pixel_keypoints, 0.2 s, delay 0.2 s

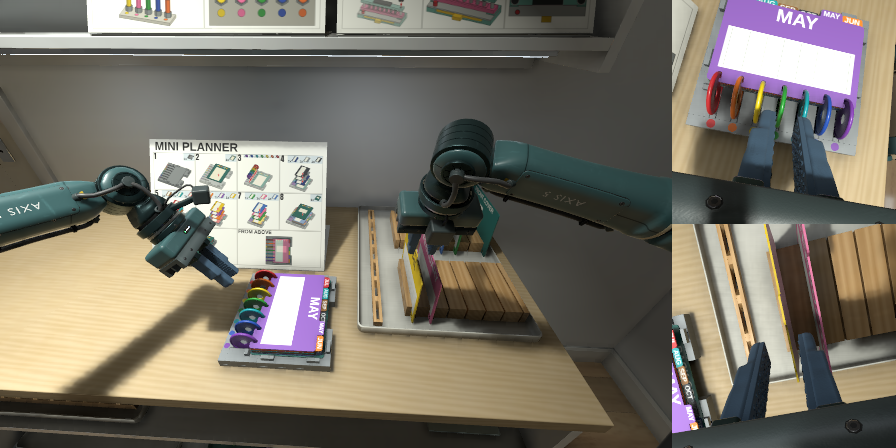R 150 39 502, 2 57 82, 100 3 -5, 24. L -194 91 516, 59 67 44, -6 59 -81, 15. Base. Head -6 35. Camera 491, 0 -82 -57

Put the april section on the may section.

R602474512572536509597537509 L335508500 B500500500 E501500
